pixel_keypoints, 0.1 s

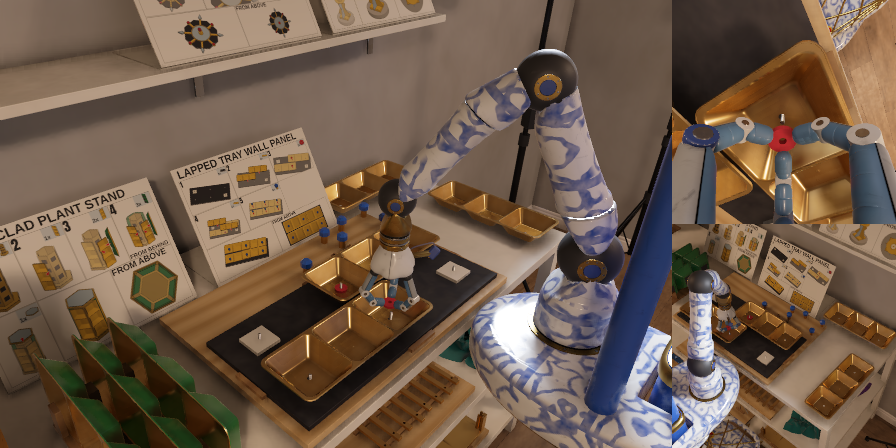R 114 169 1166, -1 87 50, -24 48 -84, 23, tips 0 -21 132, 17 8 132, -17 9 132. Base. Camera 810, 1 -87 -50

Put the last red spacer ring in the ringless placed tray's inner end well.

R556547501553611496552624506t500504498i497497498m503497498 B500500500
